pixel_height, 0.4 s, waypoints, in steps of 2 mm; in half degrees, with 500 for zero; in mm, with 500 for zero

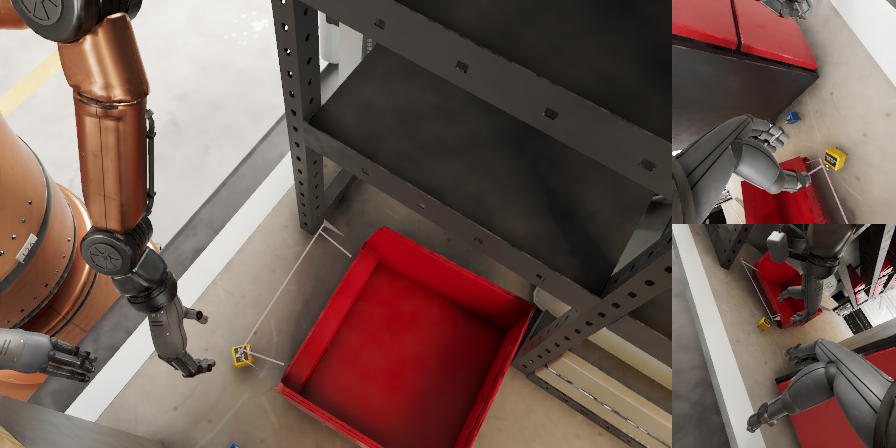R -397 843 177, 6 100 0, 99 -6 -15, 81, tips 13 -10 103, 18 89 104, 3 90 105, -11 90 102. L -198 856 204, 45 89 12, 2 -14 99, 49, tips 13 -9 105, 18 -70 105, 3 -70 105, -10 -71 102. Camera 1554, 0 91 42, 100 0 0

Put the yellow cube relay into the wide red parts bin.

R062359346 L202343339500500500499t500500500i500500500m500500500r500500500
